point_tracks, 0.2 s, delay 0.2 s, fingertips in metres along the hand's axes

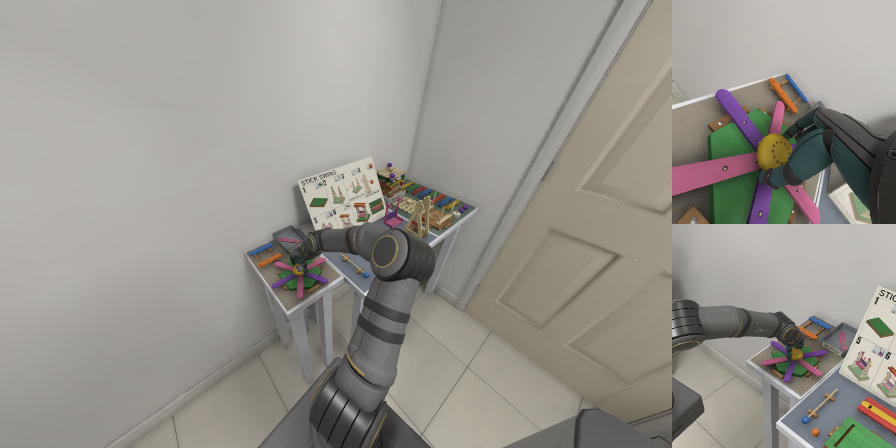R -135 162 820, 0 80 60, -74 -41 54, 33, tips 13 6 105, 12 65 106, 5 37 53. Base. Camera 1440, 0 -80 -60
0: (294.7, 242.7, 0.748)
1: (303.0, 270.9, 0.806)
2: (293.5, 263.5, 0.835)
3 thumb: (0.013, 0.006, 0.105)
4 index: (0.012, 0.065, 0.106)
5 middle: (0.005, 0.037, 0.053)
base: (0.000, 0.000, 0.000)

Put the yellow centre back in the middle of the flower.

0: (294.8, 242.9, 0.749)
1: (304.5, 272.2, 0.803)
2: (292.3, 262.7, 0.839)
3 thumb: (0.013, -0.005, 0.105)
4 index: (0.012, 0.081, 0.106)
5 middle: (0.005, 0.036, 0.058)
